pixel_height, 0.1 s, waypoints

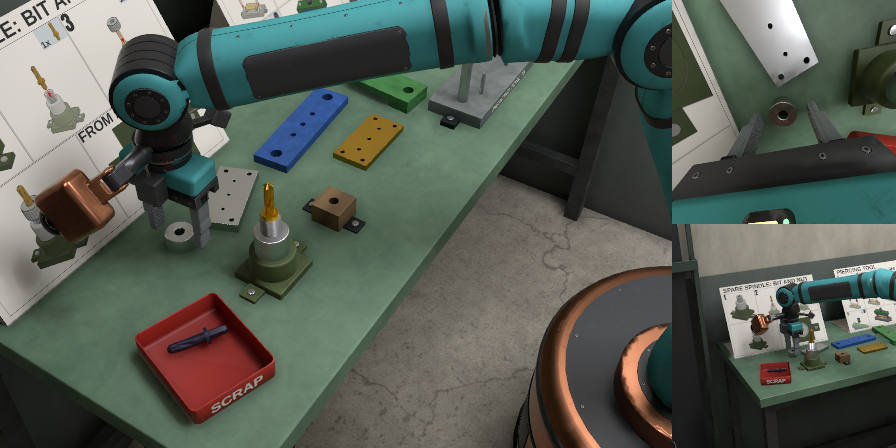R -199 748 749, 0 100 0, 87 0 -48, 62. Camera 779, 0 70 71, 100 0 0

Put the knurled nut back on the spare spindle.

R180235015500499500500
